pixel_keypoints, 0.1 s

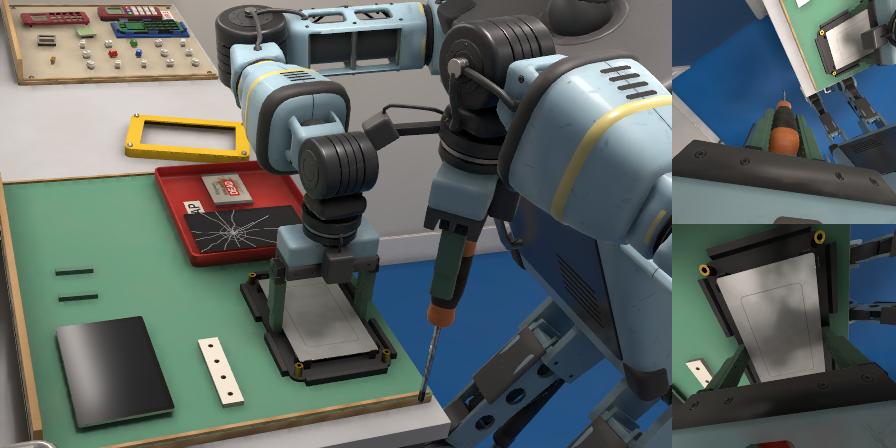R -21 110 1124, -11 84 53, 93 -10 36, 99. L 103 46 842, -12 84 52, 33 -46 82, 29. Base. Camera 708, 13 -85 -52

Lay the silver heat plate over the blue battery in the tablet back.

R493511501432644499530623502 L636401500613564486608580514 B500500500
